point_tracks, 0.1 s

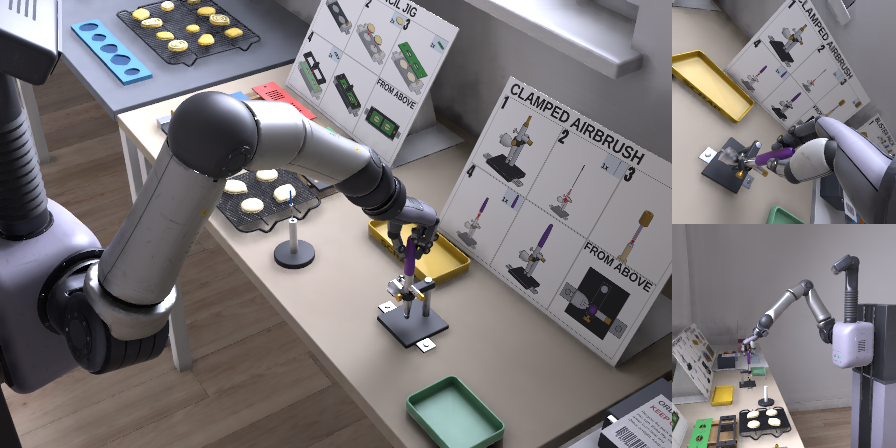R 109 40 1293, 0 80 60, 92 -24 32, 7, tips 13 29 104, 20 50 105, 5 49 106, -8 36 47. Base. Camera 972, -1 -80 -61
0: (413.0, 182.3, 1.222)
1: (400.7, 252.2, 1.289)
2: (417.2, 247.5, 1.298)
3: (0.013, 0.029, 0.104)
4: (0.020, 0.050, 0.105)
5: (0.005, 0.049, 0.106)
6: (-0.008, 0.036, 0.047)
base: (0.000, 0.000, 0.000)

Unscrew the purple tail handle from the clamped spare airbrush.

0: (413.1, 183.2, 1.222)
1: (405.7, 253.7, 1.288)
2: (412.8, 246.7, 1.301)
3: (0.013, 0.039, 0.100)
4: (0.019, 0.043, 0.103)
5: (0.005, 0.041, 0.103)
6: (-0.008, 0.035, 0.048)
base: (0.000, 0.000, 0.001)
